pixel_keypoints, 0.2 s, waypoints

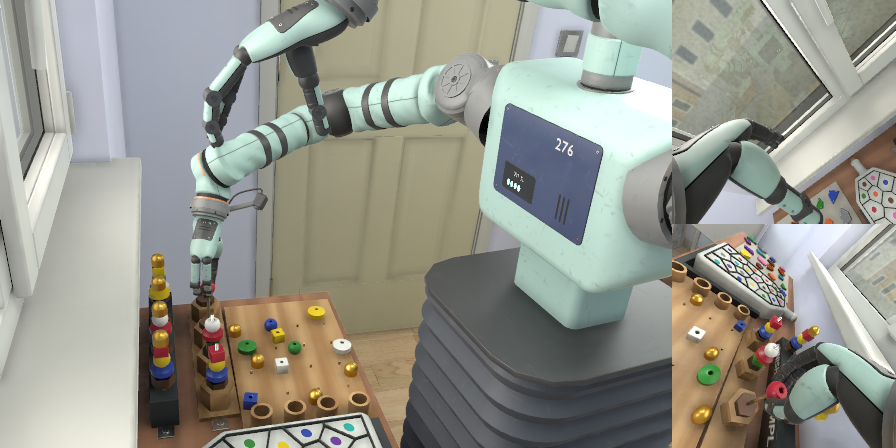R -217 105 1042, -7 89 45, -16 44 -88, 18, tips 13 23 104, 20 53 105, 5 53 105. L -58 -85 549, -8 89 45, 92 -11 37, 81, tips 13 10 103, 18 -89 104, 3 -90 105. Base. Camera 705, 8 -89 -45

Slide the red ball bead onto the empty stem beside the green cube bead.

R370506505375594499370605511t501510498i499494498m500496499 B500500500
